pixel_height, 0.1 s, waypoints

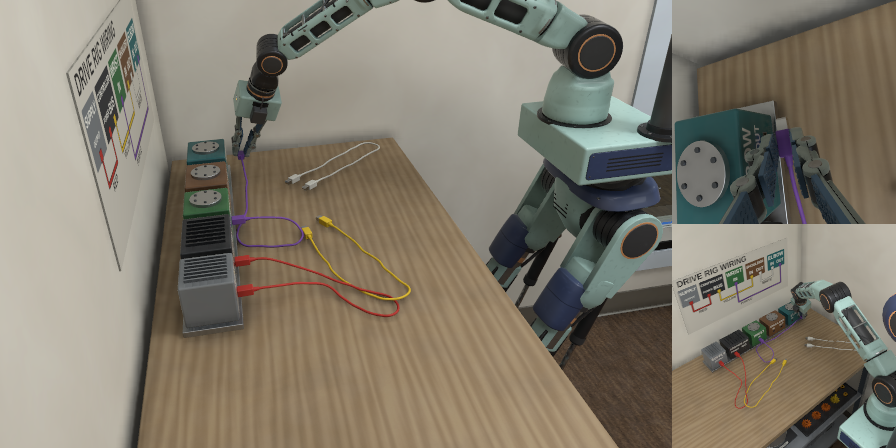R -250 566 1340, -37 87 32, 91 28 30, 16. Base. Camera 649, -2 51 86, 100 3 0

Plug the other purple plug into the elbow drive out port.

R244144089500480499484 B500500500
